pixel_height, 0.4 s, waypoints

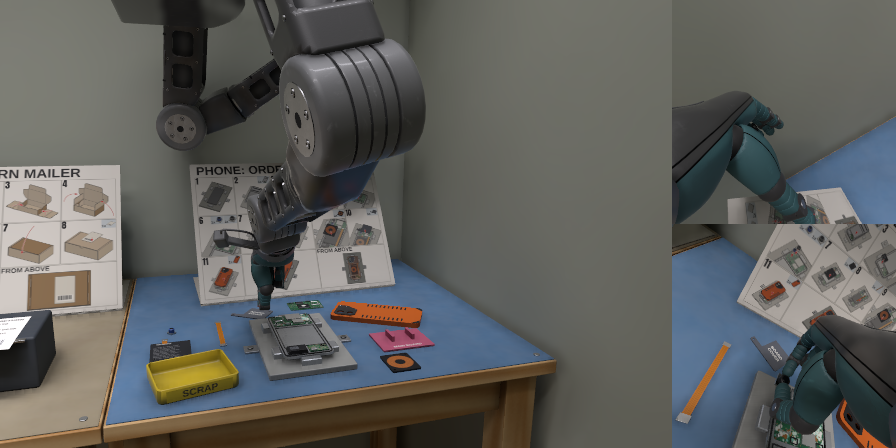R -123 325 873, -2 100 8, -18 -9 98, 4, tips 18 33 107, 18 59 108, 6 45 63, -10 43 56. L 100 39 1106, 0 100 0, -95 0 -30, 96, tips 15 12 123, 21 -106 124, 4 -106 125, -13 -107 122. Base. Camera 368, 0 20 98, 100 -1 0

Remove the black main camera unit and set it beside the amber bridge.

R219305038500535499496t500508496i501492495m500499501r500500500 L383136328 B500500500
